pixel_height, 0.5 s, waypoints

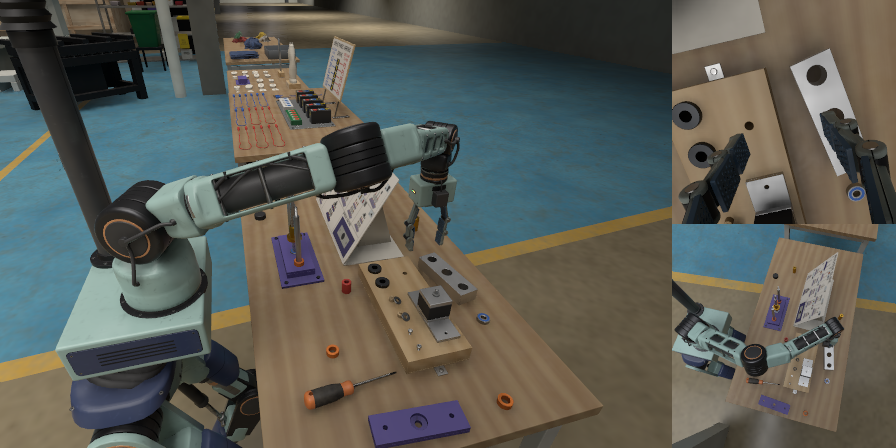R 236 562 821, 2 100 2, 96 -2 28, 74. Base. Camera 699, 0 53 85, 100 0 0

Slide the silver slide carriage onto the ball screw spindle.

R448258081497482502500 B500500500
